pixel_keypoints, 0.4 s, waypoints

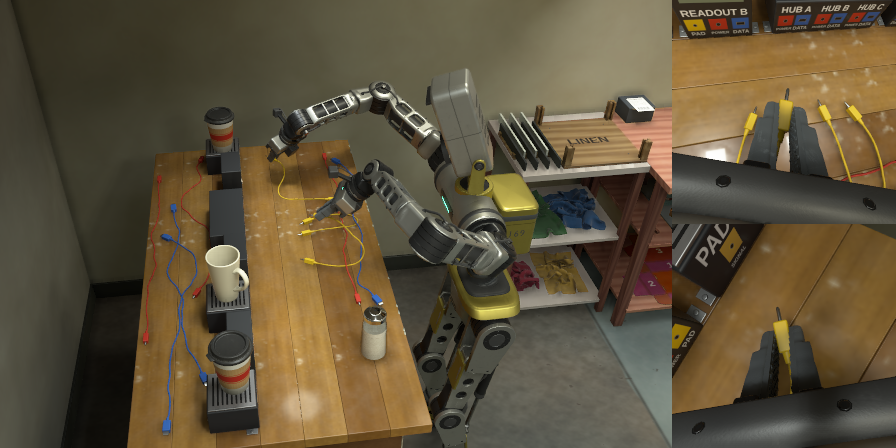R -200 -215 2315, -45 42 79, 64 -47 61, 11. L -40 -27 1925, -70 46 55, 22 -59 77, 11. Base. Camera 2411, 0 -79 -61

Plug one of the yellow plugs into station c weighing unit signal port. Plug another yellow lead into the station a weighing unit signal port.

R449350522428389511430385509 L523422464491454463489460467
